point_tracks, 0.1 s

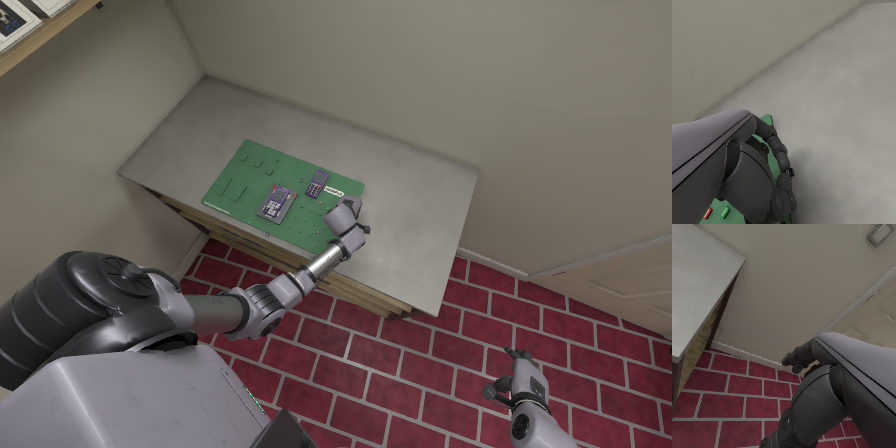R 415 371 667, 0 38 92, 70 -66 27, 96, tips 15 -12 123, 26 105 124, 5 106 125, -16 106 122, -40 102 103. L 64 -25 947, 5 39 92, -30 88 -36, 0, tips 16 -37 108, 22 -55 109, 5 -44 68, -11 -40 61, -27 -38 55. Base. Head 45 68. Camera 889, 0 -38 -92
0: (531.4, 376.6, 0.556)
1: (486.2, 388.2, 0.651)
2: (510.5, 351.1, 0.683)
3: (0.015, -0.012, 0.123)
4: (0.026, 0.105, 0.124)
5: (0.005, 0.106, 0.125)
6: (-0.016, 0.106, 0.122)
7: (-0.040, 0.102, 0.103)
10: (353.3, 200.4, 0.836)
11: (352.1, 218.5, 0.943)
12: (353.7, 213.6, 0.950)
13: (0.016, -0.037, 0.108)
14: (0.022, -0.055, 0.109)
15: (0.005, -0.044, 0.068)
16: (-0.011, -0.040, 0.061)
17: (-0.027, -0.038, 0.055)
base: (0.000, 0.000, 0.000)
head: (0.777, 1.181)

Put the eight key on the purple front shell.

0: (531.2, 376.6, 0.556)
1: (486.1, 388.1, 0.651)
2: (510.4, 351.1, 0.683)
10: (342.6, 194.8, 0.811)
11: (342.5, 214.2, 0.918)
12: (344.2, 209.1, 0.925)
13: (0.017, -0.040, 0.106)
14: (0.022, -0.051, 0.107)
15: (0.005, -0.044, 0.066)
16: (-0.011, -0.040, 0.058)
17: (-0.027, -0.038, 0.054)
